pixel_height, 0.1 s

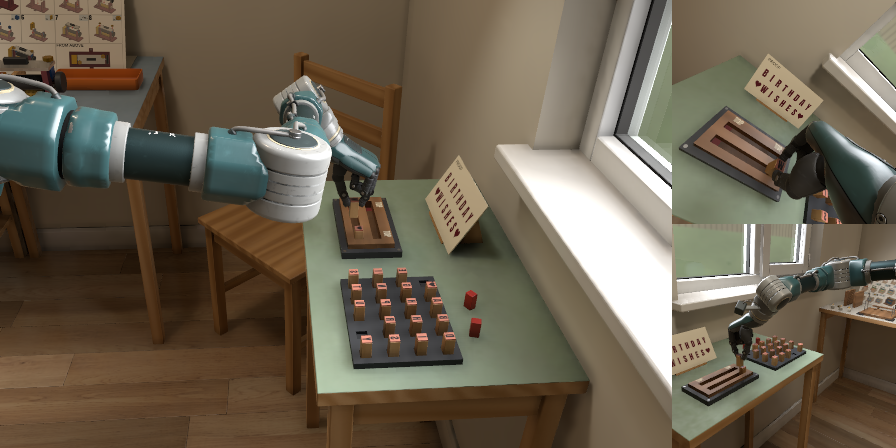R 53 593 1031, -1 100 0, 100 1 7, 4, tips 15 33 124, 16 59 125, 7 45 63, -10 42 56, -22 42 51. Base. Camera 687, 2 53 85, 100 -3 0

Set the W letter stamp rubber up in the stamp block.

R358208074500494500496t501508498i502492497m500500500r500500500l501499500 B500500500
